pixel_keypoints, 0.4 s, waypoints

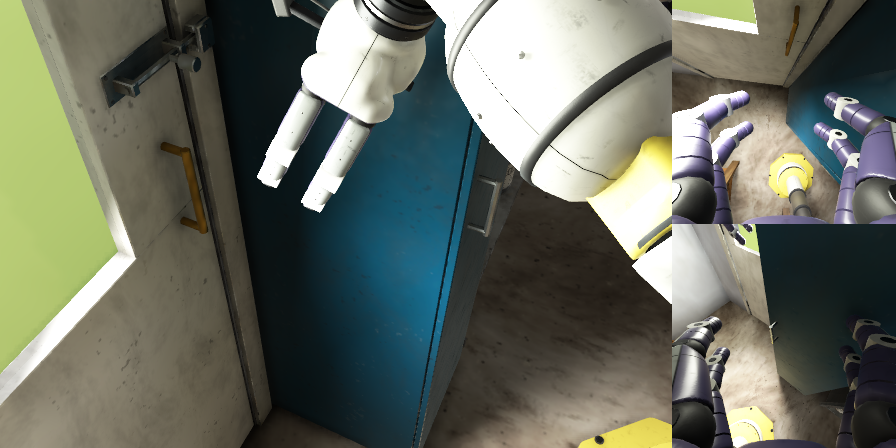R 381 -225 937, -82 49 30, -20 -73 65, 202, tips 29 -117 235, 29 116 235, -29 116 235, -29 -116 235. L -25 -101 821, -33 45 83, 36 -75 56, 124, tips 29 80 235, 29 -70 235, -29 -70 235, -29 70 235. Camera 1745, -1 -69 -72

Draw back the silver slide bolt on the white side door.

R836199500794340500724211500 L472232502449257487404336518t500484500i500519500m500519500r500481500
